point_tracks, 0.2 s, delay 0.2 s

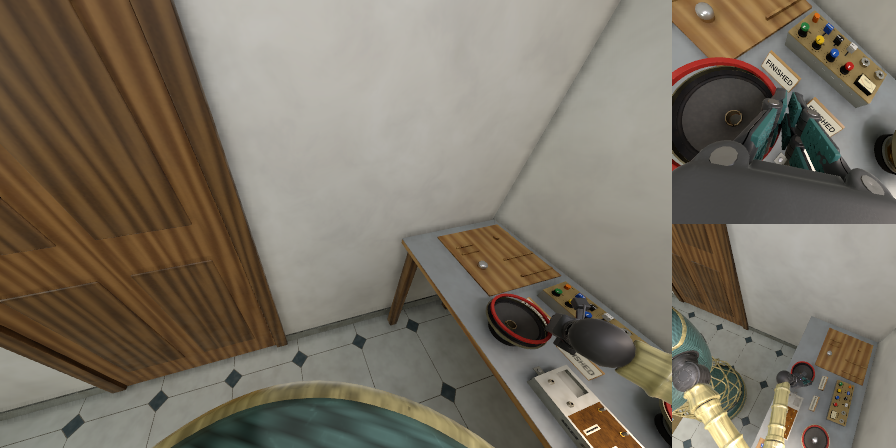R 632 293 641, 47 25 85, 72 45 -53, 6. Base. Camera 776, 0 -76 -65
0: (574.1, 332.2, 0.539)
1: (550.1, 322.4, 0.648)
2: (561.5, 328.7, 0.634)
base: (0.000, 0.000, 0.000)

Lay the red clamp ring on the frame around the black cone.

0: (572.6, 332.7, 0.545)
1: (549.1, 323.1, 0.654)
2: (560.2, 329.5, 0.640)
